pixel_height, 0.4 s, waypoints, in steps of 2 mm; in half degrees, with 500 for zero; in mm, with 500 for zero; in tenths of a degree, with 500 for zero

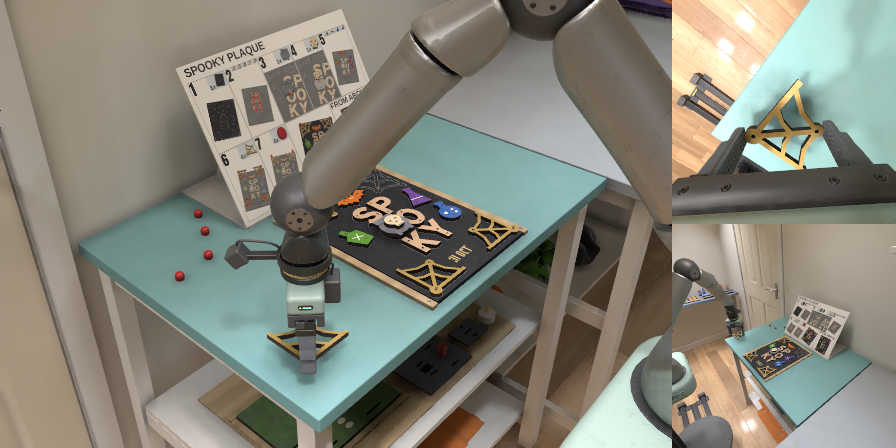R -47 694 738, 0 100 0, -4 0 100, 87. Base. Camera 1537, -1 56 83, 100 1 0

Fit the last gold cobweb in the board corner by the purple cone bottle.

R323290431500561499492
